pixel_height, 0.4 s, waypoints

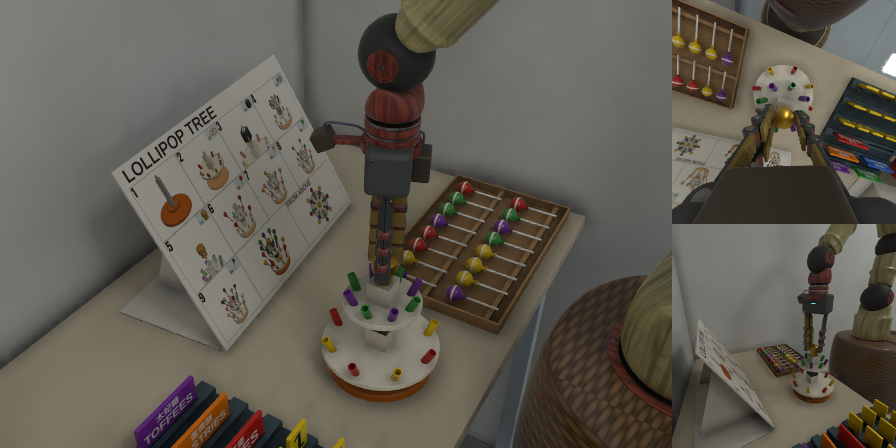R 62 601 746, -1 100 0, -15 -1 -99, 32. Base. Camera 788, 0 59 81, 100 0 0

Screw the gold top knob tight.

R384256188500499500515 B500500500
